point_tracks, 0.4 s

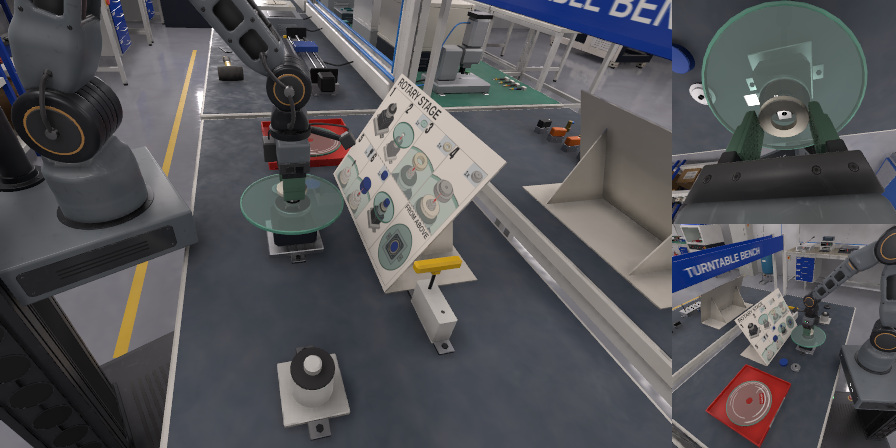R -84 -76 686, -6 78 63, 23 62 -75, 57. Base. Camera 511, 6 -78 -63
0: (289.2, 122.7, 0.610)
1: (288.0, 172.4, 0.715)
2: (293.5, 194.2, 0.657)
base: (0.000, 0.000, 0.000)

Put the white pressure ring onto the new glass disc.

0: (290.0, 125.7, 0.613)
1: (288.9, 176.1, 0.714)
2: (293.7, 195.2, 0.664)
